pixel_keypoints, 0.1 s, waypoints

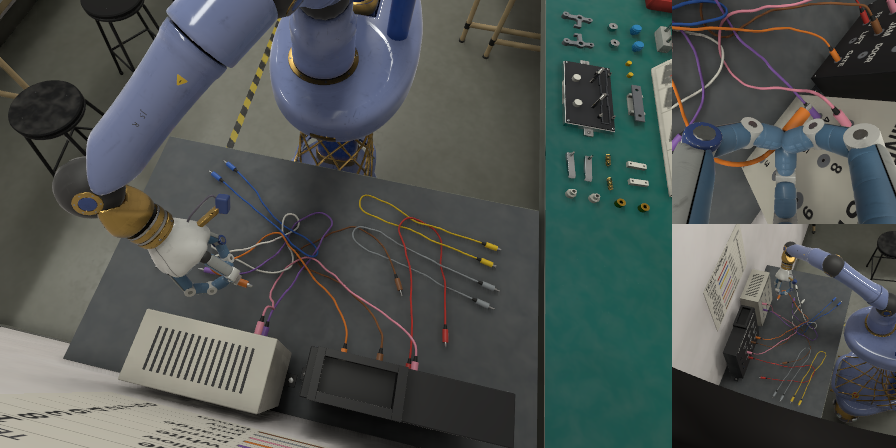R -176 91 633, 48 53 70, 3 78 -62, 0, tips 0 -9 133, 5 3 131, -8 6 133. Base. Camera 809, 2 -39 -92

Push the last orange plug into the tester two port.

R350510499402566495398585490t500511492i489493490m513491488 B500500500
